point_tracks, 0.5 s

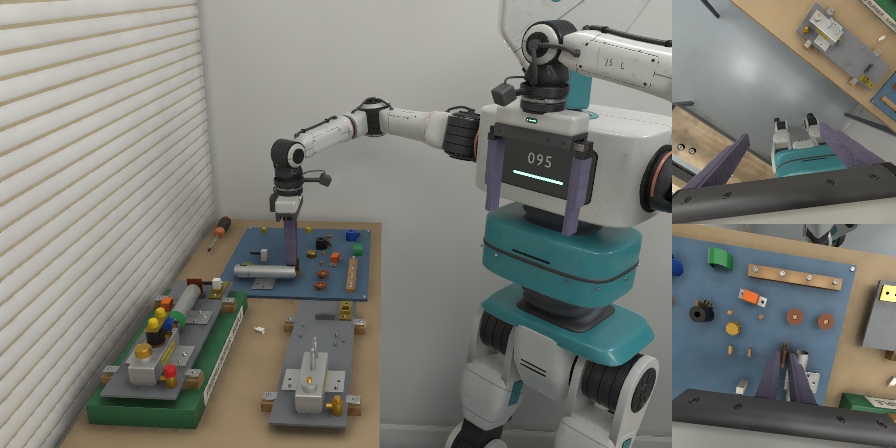R -107 81 1463, 1 93 38, -7 38 -92, 15. L 304 -16 953, 0 93 37, -65 -28 71, 128. Base. Camera 664, 0 -93 -37
0: (289.0, 210.0, 1.418)
1: (291.8, 253.4, 1.479)
2: (289.7, 259.6, 1.446)
10: (537.4, 138.0, 0.909)
11: (489.3, 200.8, 1.006)
12: (571.7, 226.2, 0.901)
base: (0.000, 0.000, 0.000)

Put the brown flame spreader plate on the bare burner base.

0: (289.3, 209.8, 1.418)
1: (291.6, 254.5, 1.472)
2: (290.5, 258.1, 1.453)
10: (537.4, 138.2, 0.909)
11: (489.3, 201.0, 1.006)
12: (571.6, 226.4, 0.901)
